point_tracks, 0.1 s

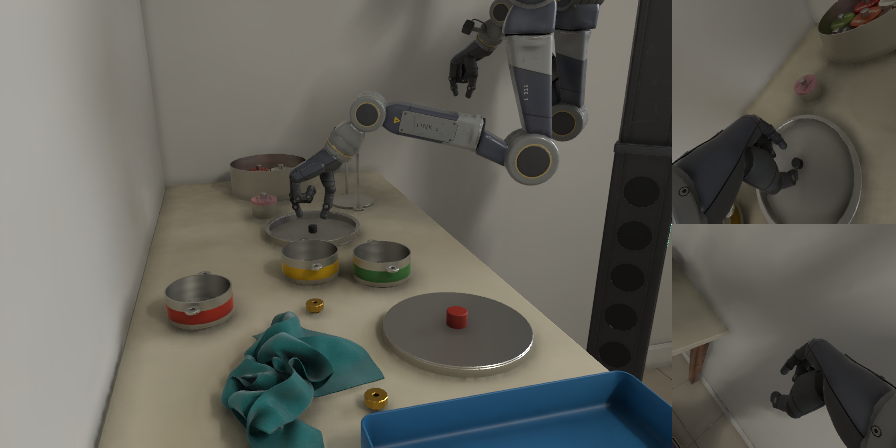R 338 -354 1500, 0 93 37, -55 -30 78, 17, tips 15 25 124, 15 70 126, 6 43 74, -10 40 66, -21 39 59. L -50 -25 1130, -1 94 34, 98 7 -18, 21, tips 15 -22 125, 15 -72 125, 6 -43 74, -10 -40 66, -22 -39 59. Base. Camera 404, -3 -94 -34
0: (464.7, 44.0, 1.456)
1: (466.1, 91.7, 1.486)
2: (456.2, 90.1, 1.515)
3: (0.015, 0.025, 0.124)
4: (0.015, 0.070, 0.126)
5: (0.006, 0.043, 0.074)
6: (-0.010, 0.040, 0.066)
7: (-0.021, 0.039, 0.059)
10: (309.9, 152.0, 1.089)
11: (320.3, 211.1, 1.126)
12: (300.7, 209.8, 1.134)
13: (0.015, -0.022, 0.125)
14: (0.015, -0.072, 0.125)
15: (0.006, -0.043, 0.074)
16: (-0.010, -0.040, 0.066)
17: (-0.022, -0.039, 0.059)
base: (0.000, 0.000, 0.000)

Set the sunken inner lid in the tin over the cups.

0: (464.9, 43.9, 1.456)
1: (466.3, 91.7, 1.486)
2: (456.4, 90.0, 1.515)
4: (0.015, 0.069, 0.126)
6: (-0.010, 0.040, 0.065)
10: (310.2, 155.2, 1.092)
11: (320.4, 214.1, 1.129)
12: (301.1, 212.7, 1.136)
13: (0.015, -0.021, 0.125)
17: (-0.021, -0.039, 0.059)
